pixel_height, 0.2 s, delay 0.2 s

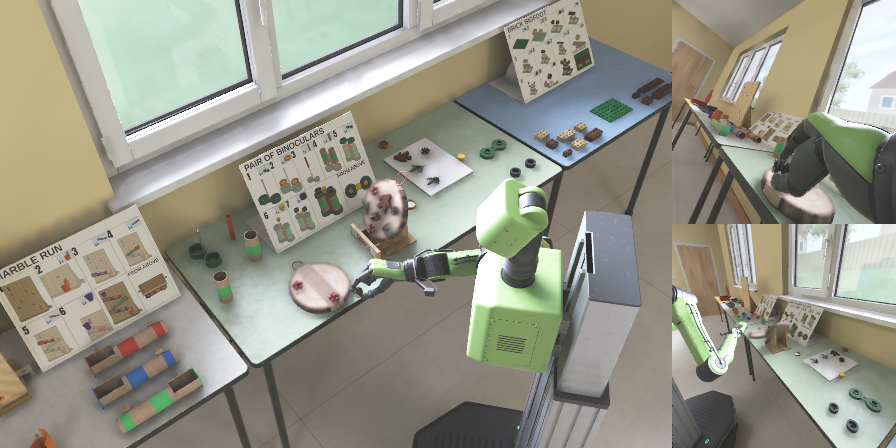R -15 1390 1143, -71 68 -17, -70 -70 15, 12, tips 15 27 124, 16 65 125, 7 44 66, -10 43 58. Base. Camera 1480, -4 70 71, 100 6 0

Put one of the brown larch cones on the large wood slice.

R349274132529511498488t500505499i501494499m500500500r500500500 B500500500
